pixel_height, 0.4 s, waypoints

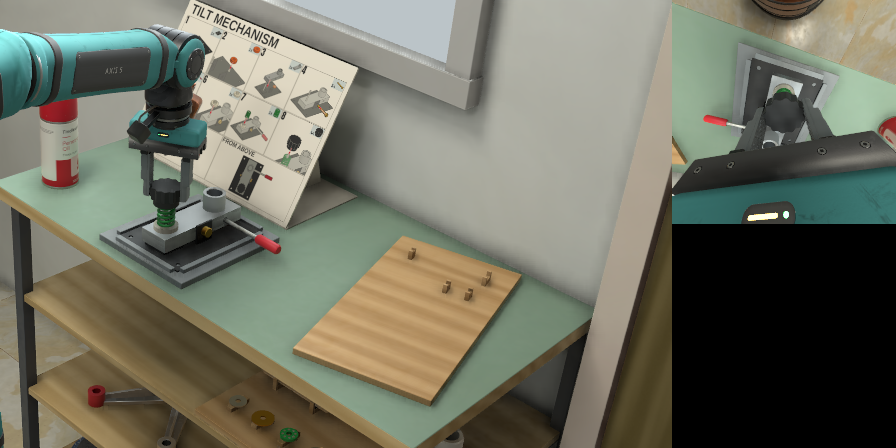R -187 846 1569, 0 100 0, -98 0 19, 49. Camera 962, 5 49 87, 100 -10 0

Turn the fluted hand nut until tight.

R166189117500612499496
